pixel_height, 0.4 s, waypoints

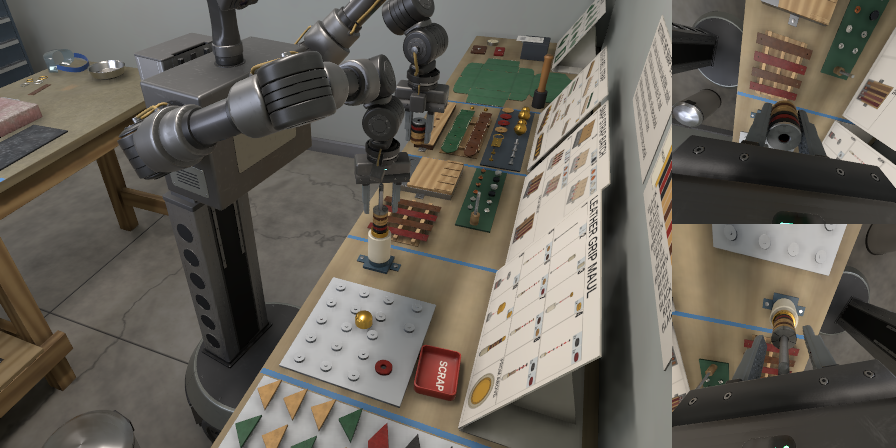R 81 627 900, 0 100 -1, -100 0 -4, 50. L 176 535 1048, 0 100 0, 94 0 -34, 33. Base. Camera 787, -2 60 80, 100 3 0

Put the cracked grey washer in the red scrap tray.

R380205160500500500460 L417135252500500500467 B500500500
